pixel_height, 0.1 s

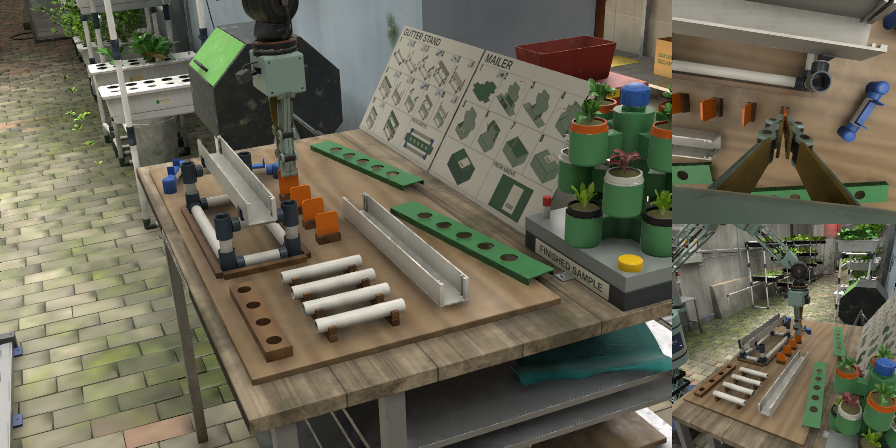R -141 537 1582, 0 100 0, -35 0 94, 3. Base. Camera 628, -3 39 92, 100 7 0

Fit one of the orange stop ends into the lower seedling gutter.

R282146131500500500497
